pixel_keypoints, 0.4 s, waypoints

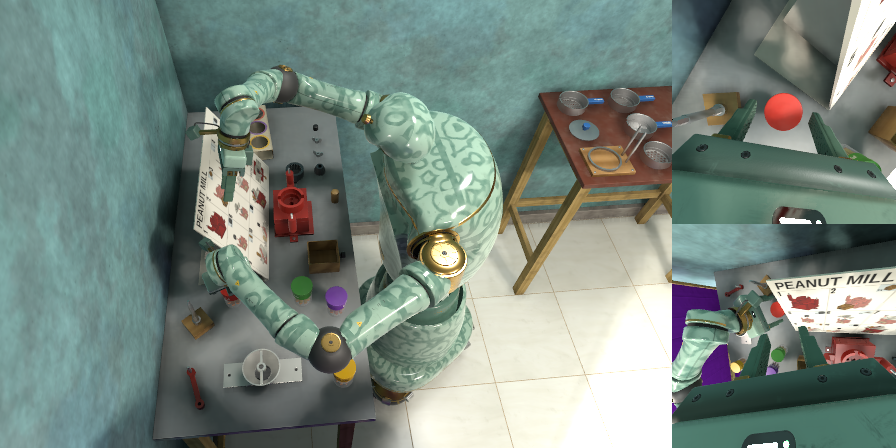R -250 -78 1191, -22 79 57, -27 -61 74, 40. L -272 150 1318, -17 29 94, 89 -37 27, 74. Base. Camera 1259, 1 -59 -81

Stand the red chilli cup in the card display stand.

R396380500 L395579518410583516380602517
